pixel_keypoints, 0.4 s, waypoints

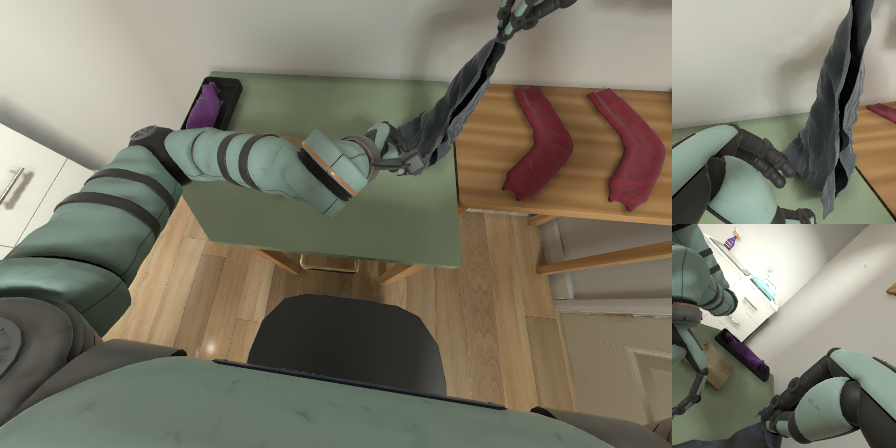R 195 -222 250, -29 22 93, -90 -39 -19, 0, tips 11 35 105, 19 37 104, 3 42 106. L 115 -112 385, 70 20 69, 6 94 -33, 30, tips 13 -17 104, 18 -60 105, 3 -61 105. Base. Camera 1202, -4 -33 -94

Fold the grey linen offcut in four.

R864064498t503514495i498494497m501495497 L524350513569423508564382513t500500500i500500500m500501500 B500500500
